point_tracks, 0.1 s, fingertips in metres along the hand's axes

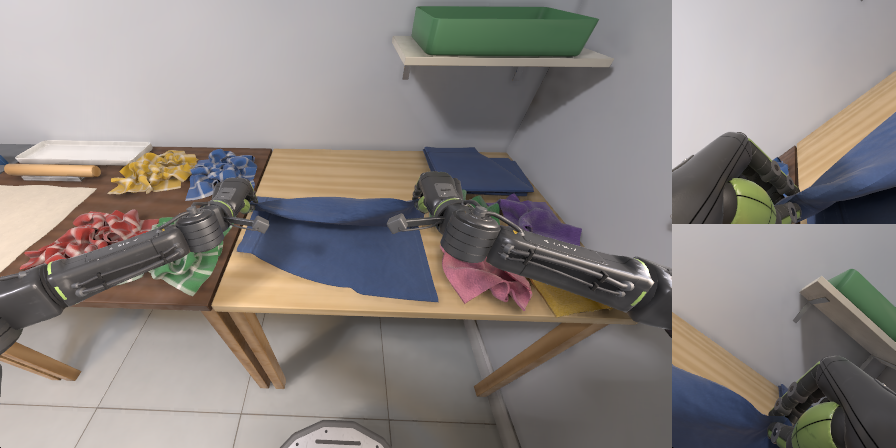R 190 -54 598, 2 17 99, 3 -99 17, 0, tips 17 39 124, 22 53 126, 4 51 125, -12 47 122, -28 49 109. L -220 -56 684, 3 18 98, -4 98 -18, 1, tips 15 -36 125, 22 -52 126, 3 -51 126, -13 -47 121, -27 -49 109. Base. Head 2 45. Camera 1307, 0 -71 -71
0: (437.1, 182.7, 0.480)
1: (418.1, 203.7, 0.596)
2: (417.9, 195.3, 0.600)
3 thumb: (0.017, 0.039, 0.124)
4 index: (0.022, 0.053, 0.126)
5 middle: (0.004, 0.051, 0.125)
6 ring: (-0.012, 0.047, 0.122)
7 little: (-0.028, 0.049, 0.109)
10: (231.6, 187.3, 0.566)
11: (250.5, 205.5, 0.683)
12: (251.2, 197.8, 0.686)
13 thumb: (0.015, -0.036, 0.125)
14 index: (0.022, -0.052, 0.126)
15 middle: (0.003, -0.051, 0.126)
16 ring: (-0.013, -0.047, 0.121)
17 little: (-0.027, -0.049, 0.109)
base: (0.000, 0.000, 0.000)
head: (0.036, 0.784)

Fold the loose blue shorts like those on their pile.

0: (436.9, 195.5, 0.477)
1: (417.9, 213.3, 0.594)
2: (417.7, 204.7, 0.597)
3 thumb: (0.019, 0.068, 0.110)
4 index: (0.019, 0.034, 0.118)
5 middle: (0.005, 0.043, 0.121)
6 ring: (-0.012, 0.048, 0.122)
10: (231.0, 192.9, 0.563)
11: (250.5, 209.3, 0.679)
12: (251.1, 201.8, 0.682)
13 thumb: (0.019, -0.068, 0.110)
14 index: (0.019, -0.032, 0.118)
15 middle: (0.005, -0.042, 0.121)
16 ring: (-0.012, -0.048, 0.122)
17 little: (-0.028, -0.049, 0.109)
